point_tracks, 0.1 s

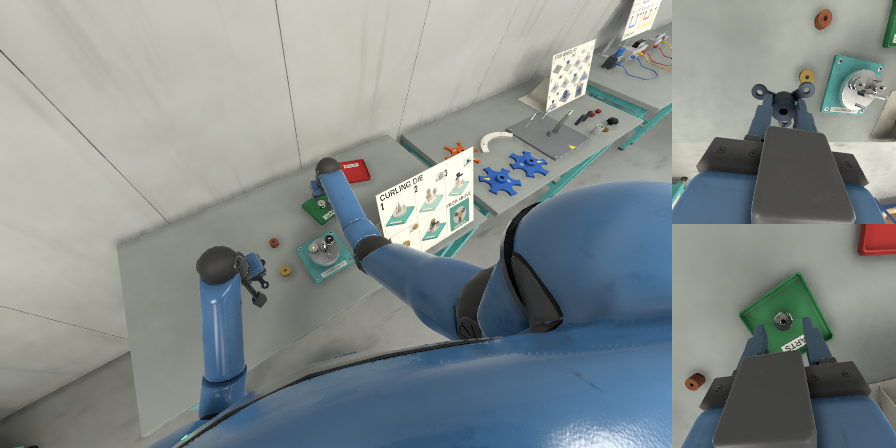R -54 -108 977, -13 26 96, 93 -30 21, 51. L -228 142 697, -1 28 96, 86 -48 15, 32. Base. Camera 820, 0 -56 -83
0: (324.2, 182.7, 0.863)
1: (312.8, 198.0, 0.970)
2: (329.8, 193.0, 0.985)
10: (238.0, 269.4, 0.582)
11: (262.2, 269.0, 0.701)
12: (245.2, 278.6, 0.693)
base: (0.000, 0.000, 0.000)

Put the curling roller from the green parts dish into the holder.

0: (324.7, 182.3, 0.864)
1: (313.3, 197.5, 0.971)
2: (330.3, 192.5, 0.986)
10: (237.7, 269.6, 0.581)
11: (256.8, 272.0, 0.698)
12: (250.3, 275.7, 0.695)
